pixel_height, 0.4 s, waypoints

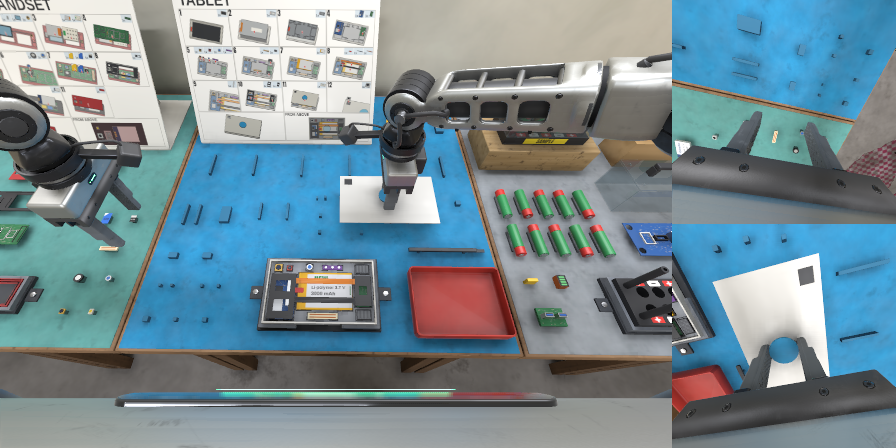R 103 460 355, 1 100 0, 1 0 100, 37. L -347 407 258, 0 100 0, -1 0 -100, 60. Base. Head 0 58. Camera 518, 0 85 53, 100 0 0

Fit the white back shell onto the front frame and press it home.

R338256058499500500496 L122221111 E500499
